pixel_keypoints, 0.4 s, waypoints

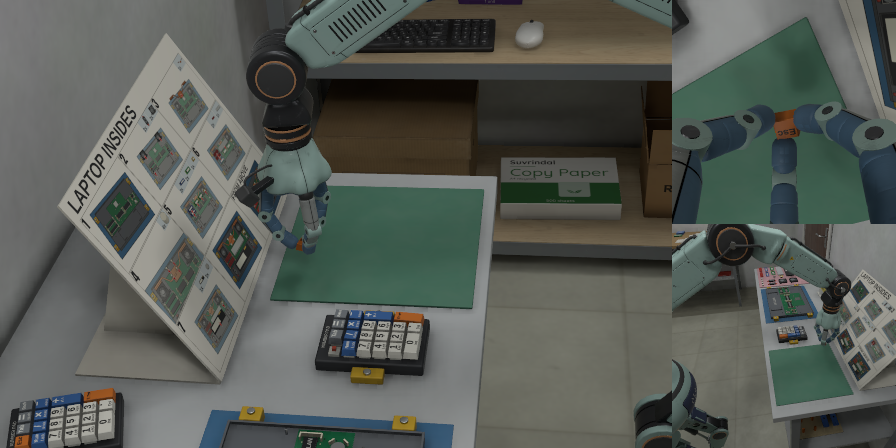R -43 19 1493, 11 83 54, -37 -47 80, 16, tips 0 -16 147, 14 8 147, -13 8 147. Base. Camera 960, -8 -80 -59

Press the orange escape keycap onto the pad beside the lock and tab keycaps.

R456450456485567465471566452t500502499i498498499m503498499 B500500500
